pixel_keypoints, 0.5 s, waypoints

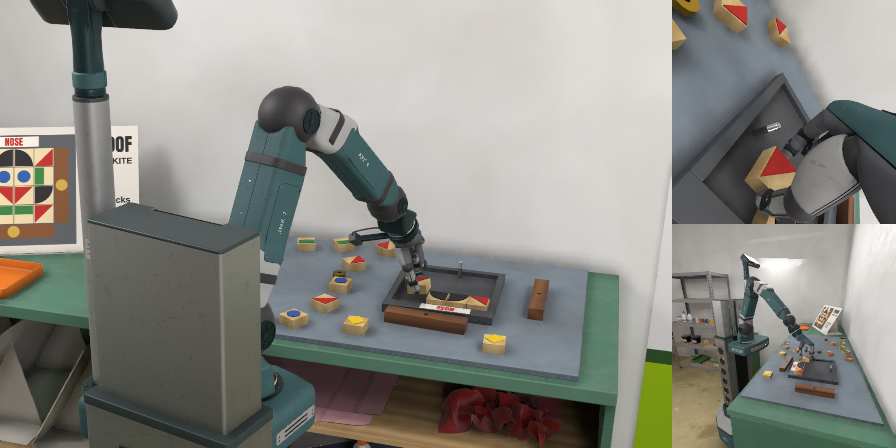R 168 119 1977, 27 93 24, 27 -31 91, 21, tips 16 22 125, 15 72 126, 7 45 62. Base. Camera 821, 2 -94 -33

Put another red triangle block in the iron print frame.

R569518502583602505586595499t500501500i500499500m500500500 B500500500
